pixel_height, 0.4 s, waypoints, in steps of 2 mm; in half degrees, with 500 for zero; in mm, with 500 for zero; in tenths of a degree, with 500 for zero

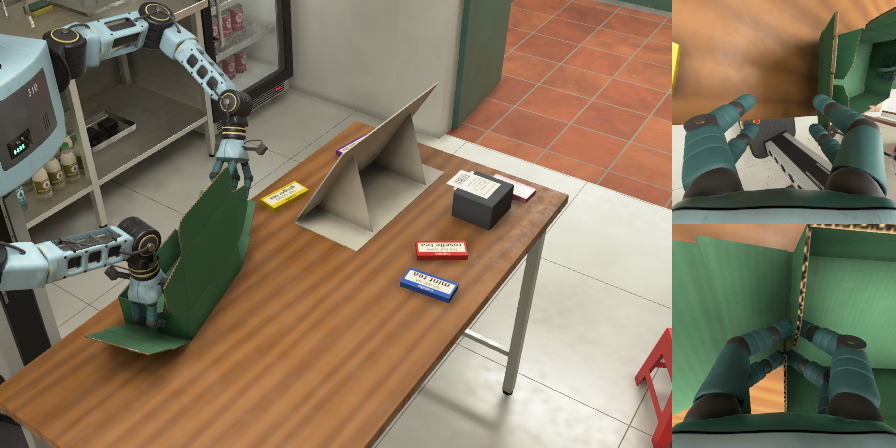R -384 1160 1180, 1 100 0, 27 -1 96, 0, tips 19 3 125, 19 16 128, -19 7 125, -19 -6 123. L -263 1117 1574, -6 81 -58, -37 -56 -74, 59, tips 19 38 131, 19 -38 131, -19 -38 131, -19 38 131. Base. Camera 1984, 0 61 79, 100 0 0

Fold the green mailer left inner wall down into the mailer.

R155321410500500501500t500517487i500482493m500485492r500513493 L215204444500500500501t500500500i500500500m500499500r500500500 B500500500
